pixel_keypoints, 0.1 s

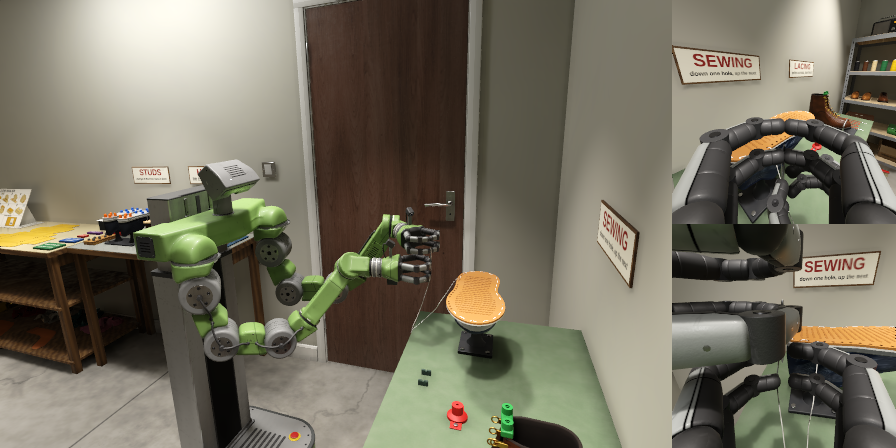R 286 133 1224, 98 0 -22, -21 25 -94, 8, tips 18 -13 131, 18 12 131, -18 12 130, -18 -12 130. L 279 63 1204, 35 22 -91, -93 16 -32, 0, tips 18 6 131, 18 -6 131, -18 -6 131, -18 7 131. Base. Camera 1444, -5 -97 -24

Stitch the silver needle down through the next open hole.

R554564500594562503595569496t500499500i500502500m500502500r500498500 L573516500t500497498i500504498m500506497r500495496 B500500500
